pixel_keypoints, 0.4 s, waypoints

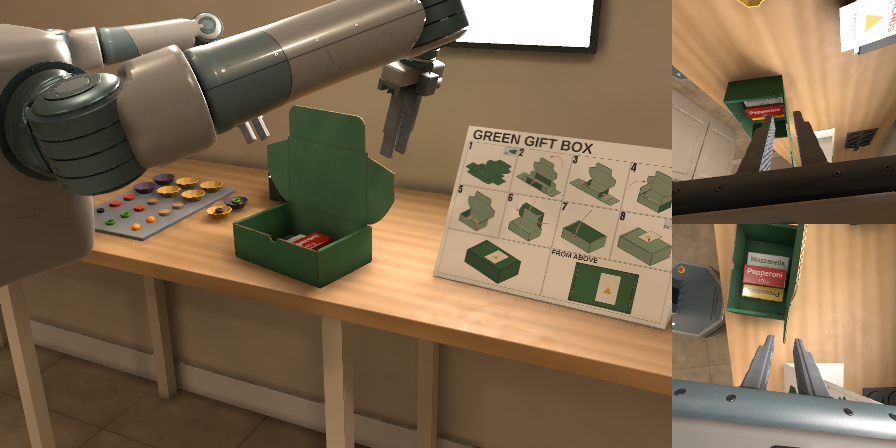R 108 -142 1388, -19 84 50, 66 -27 70, 29. L -174 -194 1632, 45 89 -7, 66 -27 70, 29. Base. Camera 633, -3 -93 -37

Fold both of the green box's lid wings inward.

R568323517545414516559408514 L405316499434387498421392500 B500500500
